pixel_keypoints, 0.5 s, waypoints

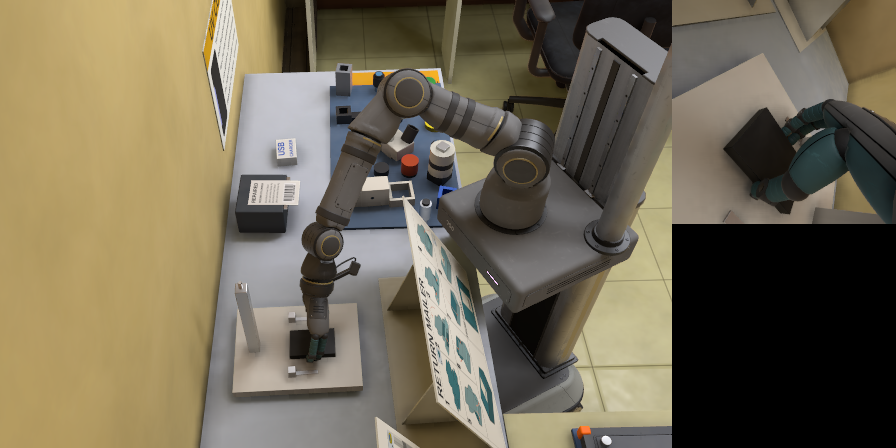R -45 233 1362, -20 63 75, 5 77 -64, 55, tips 13 5 105, 17 73 105, 3 74 106. Base. Camera 1225, -3 -64 -76

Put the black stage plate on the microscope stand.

R488625500476644504477704497t500493500i501510500m500507500 B500500500
